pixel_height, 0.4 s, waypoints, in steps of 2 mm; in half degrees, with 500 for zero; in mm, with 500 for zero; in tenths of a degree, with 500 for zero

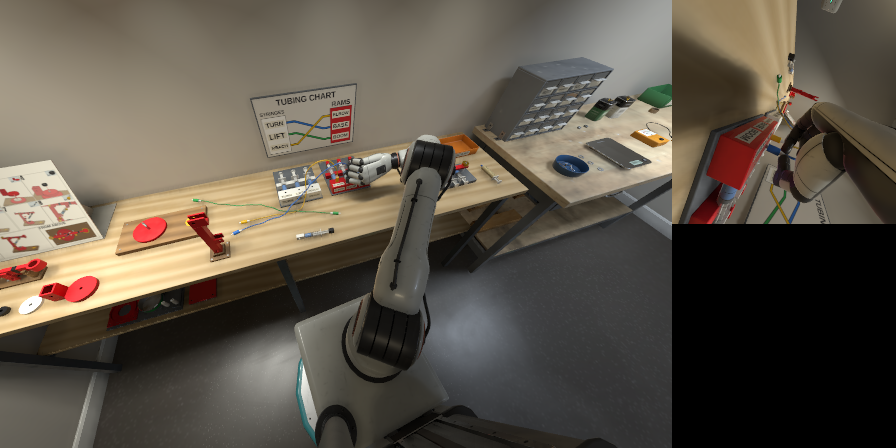R 46 650 768, -77 30 56, -59 0 -81, 0, tips 24 55 154, 26 77 156, 9 63 92, -14 59 83, -30 58 75. Base. Camera 1589, 0 81 59, 100 0 0

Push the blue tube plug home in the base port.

R347172464t502509496i502490495m500500500r499501499l500500500 B500500500
